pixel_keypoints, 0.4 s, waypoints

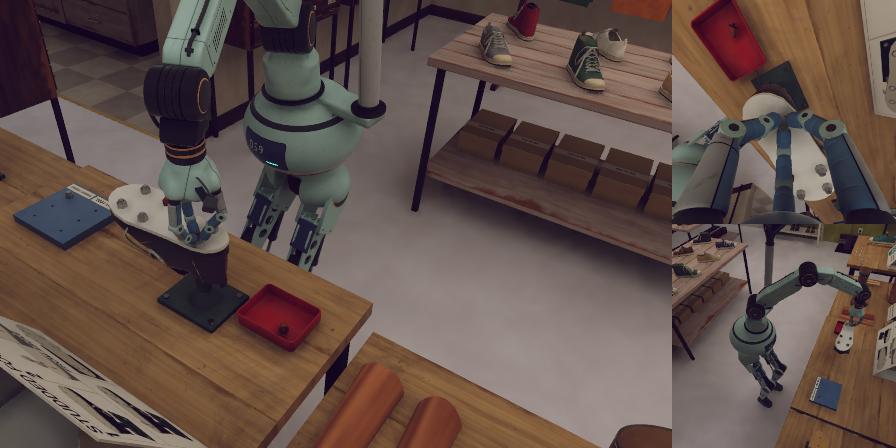R -235 14 905, -6 79 62, -100 -3 -6, 8, tips 0 -12 146, 10 5 146, -11 6 146. Base. Camera 1561, 6 -79 -61

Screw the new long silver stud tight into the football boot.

R353422501363515494358506509t500503499i496499499m503498499 B500500500
